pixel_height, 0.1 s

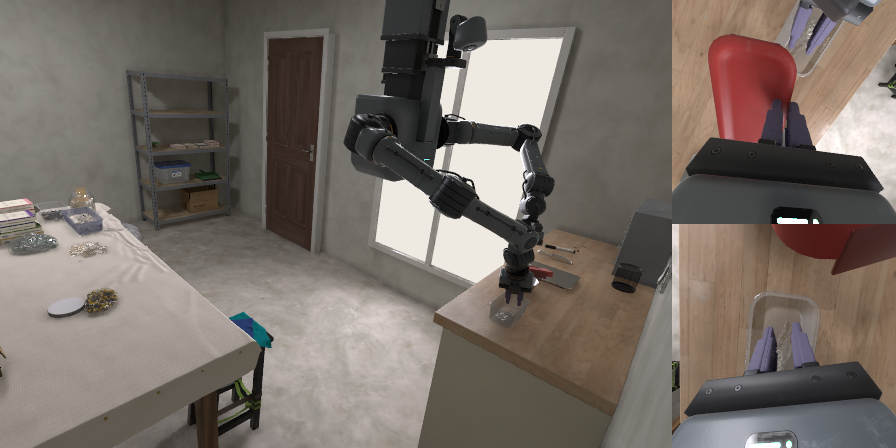R 655 624 1088, 29 91 29, 87 -13 -47, 24. L 714 535 1193, -8 95 -31, -92 5 39, 11. Base. Camera 814, 3 34 94, 100 -8 0

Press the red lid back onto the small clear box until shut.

R513292222502507500500 L521263276509510497489 B500500500
